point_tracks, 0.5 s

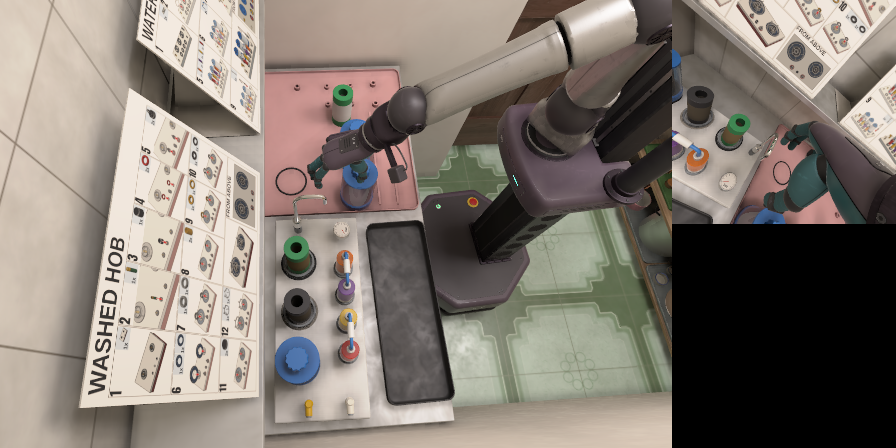R 8 -94 884, -3 38 93, -100 6 -5, 73, tips 15 2 124, 23 90 125, 6 91 125, -10 40 66, -22 39 59. Base. Camera 1881, 3 -38 -92
0: (340.9, 148.1, 0.773)
1: (360.3, 177.7, 0.887)
2: (316.7, 179.9, 0.882)
3: (0.015, 0.002, 0.124)
4: (0.023, 0.090, 0.125)
5: (0.006, 0.091, 0.125)
6: (-0.010, 0.040, 0.066)
7: (-0.022, 0.039, 0.059)
base: (0.000, 0.000, 0.000)

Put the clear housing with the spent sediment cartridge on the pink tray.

0: (340.4, 150.9, 0.768)
1: (359.8, 181.0, 0.882)
2: (315.7, 182.3, 0.877)
4: (0.024, 0.090, 0.125)
6: (-0.010, 0.041, 0.065)
7: (-0.021, 0.039, 0.059)
